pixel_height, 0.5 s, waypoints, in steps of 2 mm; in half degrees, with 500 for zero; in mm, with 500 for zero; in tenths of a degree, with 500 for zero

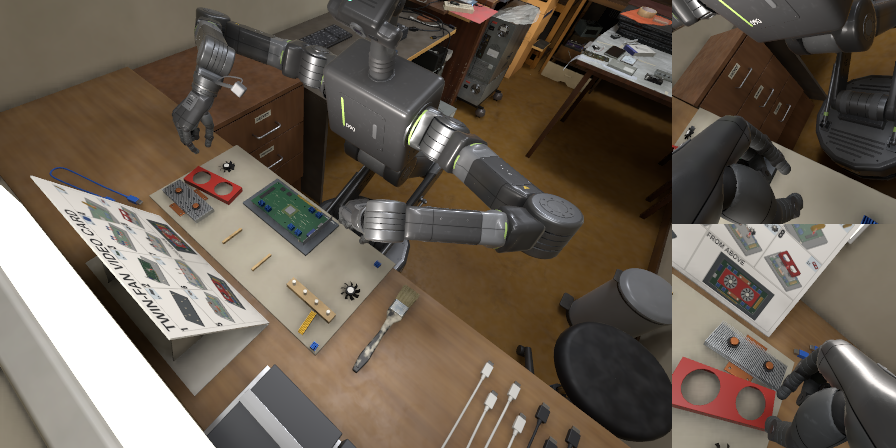R -302 609 670, 0 100 0, -66 -1 -75, 10, tips 15 29 124, 15 64 126, 6 44 74, -10 40 66, -21 39 60. L 115 647 444, 0 100 0, 24 0 -97, 11, tips 15 -28 124, 15 -65 125, 7 -44 74, -10 -40 66, -22 -40 58. Base. Camera 1531, 7 81 58, 100 -9 0

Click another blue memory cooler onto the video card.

R201145461500500500501i500500500m500500499r500500500l500500500 L380254429500435499499t500500500i499500500m500500500r500500500l500501501 B500500500
